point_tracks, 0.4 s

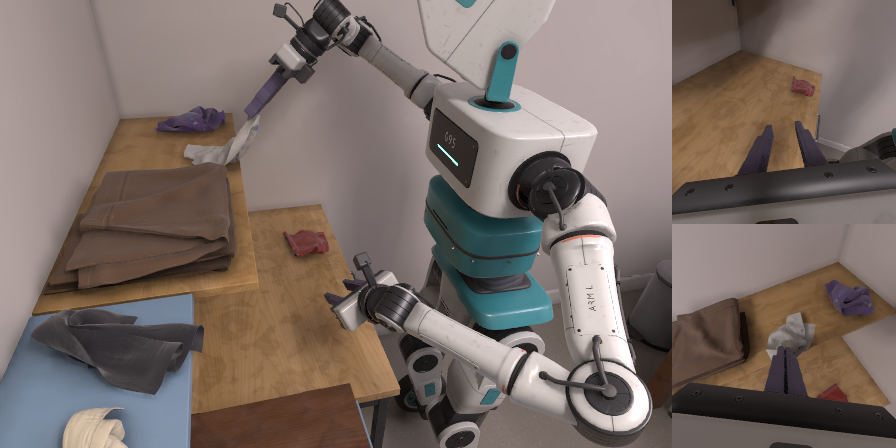R -185 -252 957, -68 62 38, 21 -33 92, 2. L 7 148 946, -36 4 93, 78 -53 33, 40. Base. Camera 1575, 3 -83 -55
0: (286.3, 68.3, 0.911)
1: (249.6, 109.8, 0.946)
2: (253.4, 109.0, 0.967)
10: (361.3, 297.4, 0.835)
11: (348.9, 282.8, 0.956)
12: (327.4, 298.8, 0.937)
base: (0.000, 0.000, 0.000)

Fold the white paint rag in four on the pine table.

0: (301.5, 78.4, 0.905)
1: (266.1, 119.8, 0.952)
2: (271.9, 119.0, 0.973)
10: (355.7, 297.3, 0.840)
11: (346.1, 280.3, 0.961)
12: (322.7, 293.1, 0.943)
